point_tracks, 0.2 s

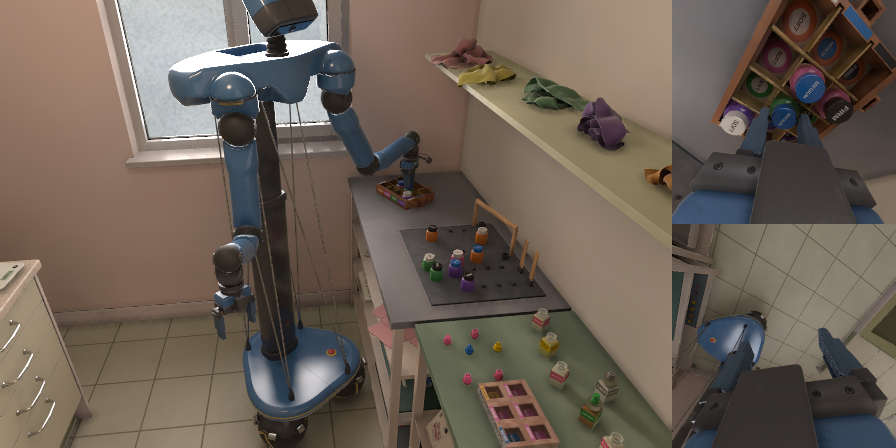R -287 294 1414, 2 90 44, -70 33 -63, 94. L 348 -192 2334, 2 87 50, 52 -43 73, 42. Base. Camera 1947, -2 -87 -50
0: (231.2, 289.7, 1.362)
1: (251.9, 315.7, 1.450)
2: (219.2, 333.7, 1.378)
10: (409.3, 159.3, 2.274)
11: (410.6, 180.3, 2.357)
12: (405.2, 185.2, 2.311)
base: (0.000, 0.000, 0.000)

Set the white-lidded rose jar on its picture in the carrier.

0: (231.1, 289.8, 1.362)
1: (251.8, 315.8, 1.450)
2: (219.1, 333.9, 1.378)
10: (410.2, 156.6, 2.254)
11: (412.0, 177.4, 2.340)
12: (405.6, 183.2, 2.286)
